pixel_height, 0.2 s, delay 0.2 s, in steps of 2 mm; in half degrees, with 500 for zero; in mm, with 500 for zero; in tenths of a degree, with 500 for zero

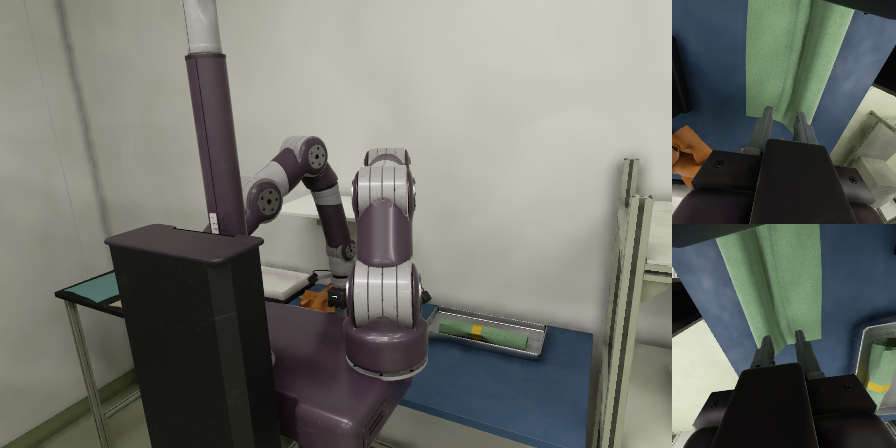R 114 593 1015, 0 100 0, 52 0 86, 32. L -9 595 1087, 1 100 0, -51 1 -86, 32. Base. Camera 1480, -2 27 96, 100 6 0

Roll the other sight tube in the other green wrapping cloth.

R400331438500500500501 L353321437500500500501 B500500500
